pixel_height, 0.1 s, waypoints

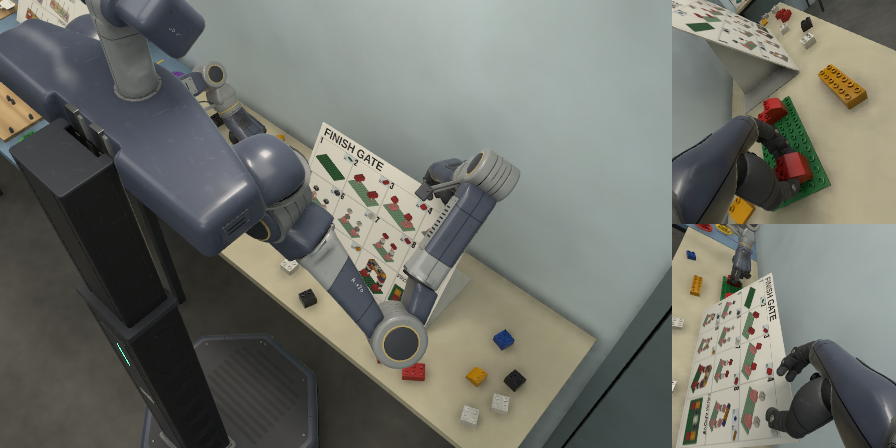R 194 1017 809, 0 100 0, -30 0 96, 42, tips 15 18 124, 24 75 125, 6 75 125, -10 40 66, -22 39 59. L -234 1289 1176, 0 100 0, -78 0 62, 26, tips 15 -25 124, 24 -65 125, 7 -66 124, -10 -43 56, -22 -41 51. Base. Camera 1328, 0 80 60, 100 1 0

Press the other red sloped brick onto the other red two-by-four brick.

R439203310500500500500t500500500i500500500m500500500r500500499l500500500 L248159036500500500487t500501500i500499500m500499500r500501500l501500500 B500500500
